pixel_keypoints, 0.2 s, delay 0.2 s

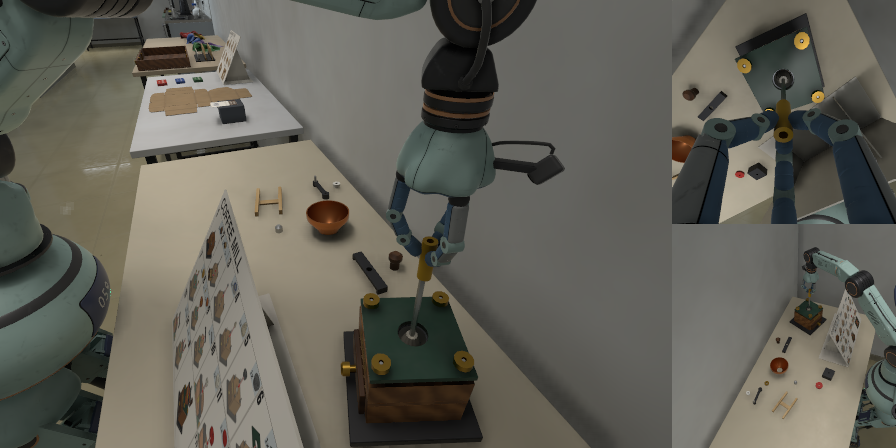R 109 28 404, 0 82 57, -76 37 -53, 11, tips 0 -14 146, 12 7 146, -11 6 146. Base. Camera 1303, -1 -82 -57

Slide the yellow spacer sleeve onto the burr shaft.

R608400511597532506583546512t500520489i475485481m526485481 B500500500
